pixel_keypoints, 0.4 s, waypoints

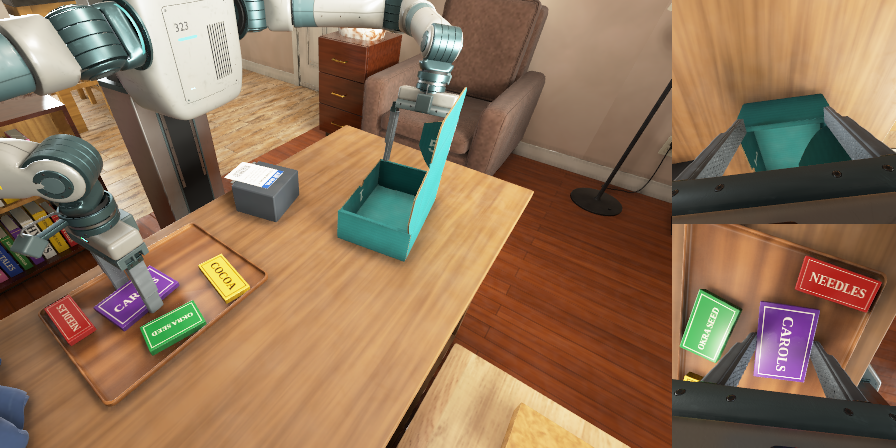R -356 123 617, -1 75 66, -86 -34 37, 81. L 186 -152 844, -14 88 45, 90 31 -32, 118. Base. Camera 522, 2 -75 -66

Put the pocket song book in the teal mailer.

R274531501320619501285585499 L585339509602424509545402511 B500500500
